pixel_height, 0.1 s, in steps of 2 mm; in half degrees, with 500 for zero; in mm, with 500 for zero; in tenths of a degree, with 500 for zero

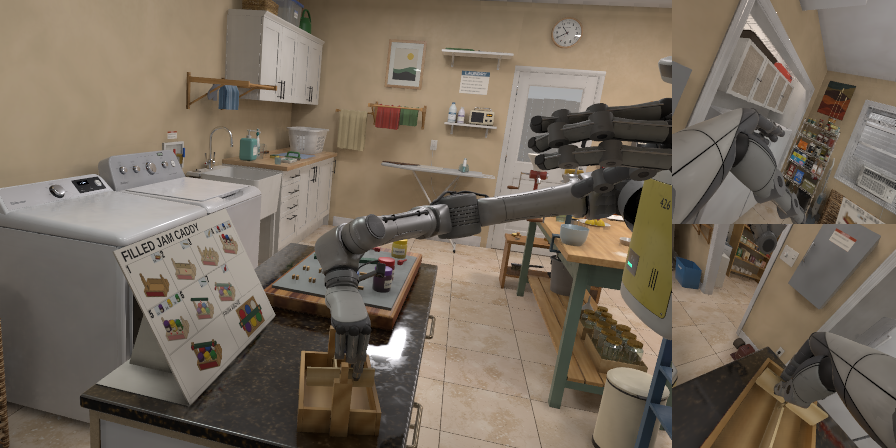R 74 458 812, 6 99 -13, 15 -14 -98, 0, tips 18 47 133, 18 60 136, 7 49 68, -11 47 60. L 220 30 467, -76 34 56, 65 40 64, 104, tips 9 10 133, 25 -112 135, 6 -113 135, -11 -113 131. Base. Camera 1465, 2 23 97, 100 -9 0

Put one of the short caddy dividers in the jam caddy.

R353370502500501502500t498535480i511448461m500500500r500500500 L567159717500500500500 B500500500
